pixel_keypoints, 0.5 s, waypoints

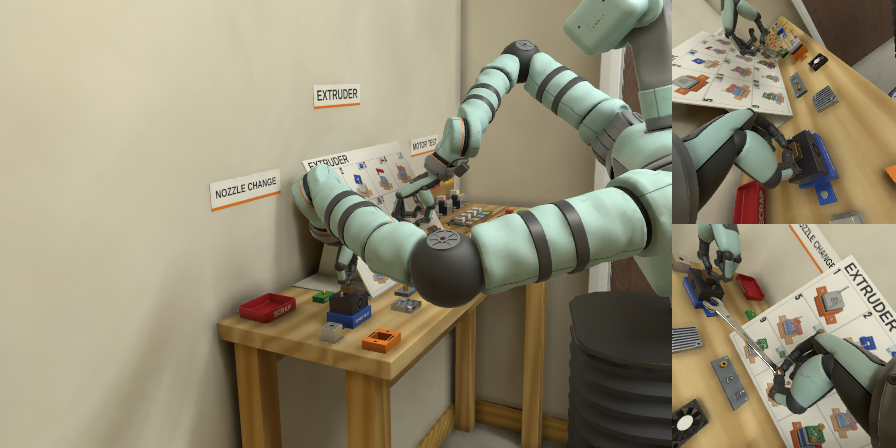R 155 6 1227, 5 98 22, -98 0 19, 0, tips 15 29 91, 15 49 92, 5 29 64. L 20 106 1063, 3 98 20, -26 20 -94, 0, tips 15 -30 90, 16 -48 92, 5 -37 58. Base. Camera 404, -4 -97 -22

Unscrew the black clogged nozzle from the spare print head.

R574415500t503526479i506476478m500500500 L508489496515591501507588494t500492496i501510494m500500496 B500500500
